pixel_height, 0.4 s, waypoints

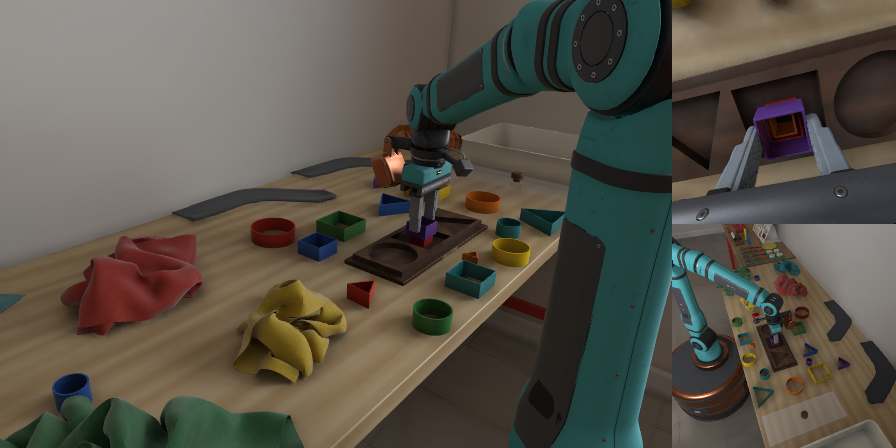R 181 409 984, 0 100 -1, -63 -1 -78, 43. Camera 462, 1 39 92, 100 -3 0

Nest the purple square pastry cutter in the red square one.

R421230033501499500498
